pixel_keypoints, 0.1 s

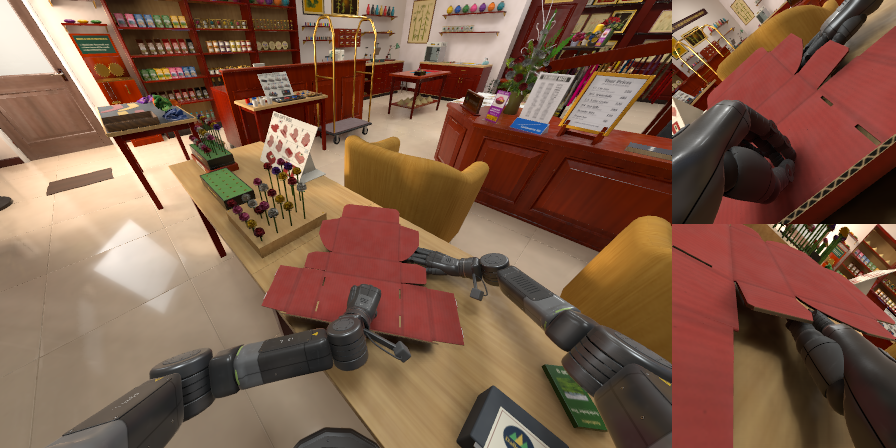R 294 182 777, -32 57 75, -77 -62 14, 28, tips 54 104 75, 26 142 99, 5 152 104, -17 145 97, -40 123 85. L 99 233 631, 14 48 86, -34 84 -42, 0, tips 15 -47 120, 21 -59 125, 4 -59 125, -12 -60 121, -28 -62 110. Base. Head 2 38. Camera 1399, 0 -77 -64

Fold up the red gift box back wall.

R607552499590584498576568500t502499500i501502497m500502497r500500501l500501499 L532611510532631505535616511t500510503i500502499m500501499r500500500l500500500 B500500500
